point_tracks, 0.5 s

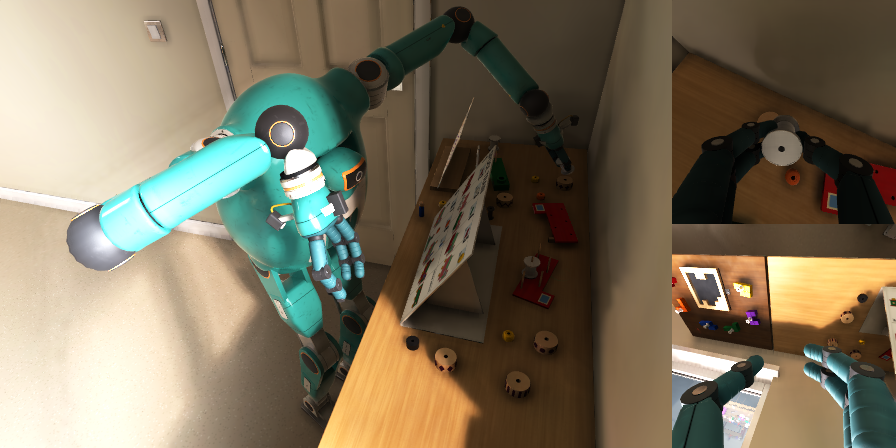R 14 83 708, 37 88 28, 32 -41 85, 44, tips 0 -31 146, 12 30 147, -12 30 147. L 670 -178 1393, 59 62 51, 3 61 -79, 16, tips 0 18 145, 12 -15 146, -12 -15 146. Base. Camera 907, -11 -77 -62
0: (313.3, 206.7, 0.674)
1: (337.5, 289.9, 0.681)
2: (350.5, 268.2, 0.735)
3: (0.000, -0.031, 0.146)
4: (0.012, 0.030, 0.147)
5: (-0.012, 0.030, 0.147)
10: (548.6, 132.9, 1.332)
11: (565.9, 165.6, 1.379)
12: (560.9, 159.3, 1.407)
13: (0.000, 0.018, 0.145)
14: (0.012, -0.015, 0.146)
15: (-0.012, -0.015, 0.146)
base: (0.000, 0.000, 0.000)

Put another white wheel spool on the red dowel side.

0: (313.4, 206.6, 0.674)
1: (337.6, 289.9, 0.680)
2: (350.6, 268.1, 0.735)
10: (554.4, 148.0, 1.243)
11: (574.1, 182.6, 1.283)
12: (569.8, 179.7, 1.303)
13: (0.000, 0.002, 0.138)
14: (0.012, -0.003, 0.141)
15: (-0.012, -0.003, 0.142)
